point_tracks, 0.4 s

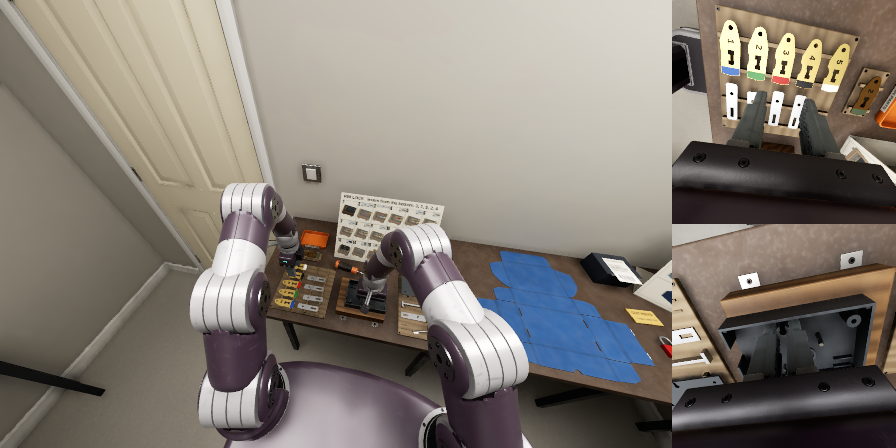R 120 289 821, 0 70 71, -98 -15 14, 13. L -158 167 845, 0 71 70, 20 -69 70, 38. Base. Camera 1745, 0 -71 -70
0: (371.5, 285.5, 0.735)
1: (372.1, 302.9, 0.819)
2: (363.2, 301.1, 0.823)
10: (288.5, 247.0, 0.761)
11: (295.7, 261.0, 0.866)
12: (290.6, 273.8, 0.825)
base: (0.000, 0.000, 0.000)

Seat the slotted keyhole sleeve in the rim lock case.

0: (371.3, 285.3, 0.738)
1: (370.3, 302.4, 0.822)
2: (364.7, 301.3, 0.824)
10: (288.5, 247.0, 0.761)
11: (295.7, 261.0, 0.866)
12: (290.5, 273.8, 0.825)
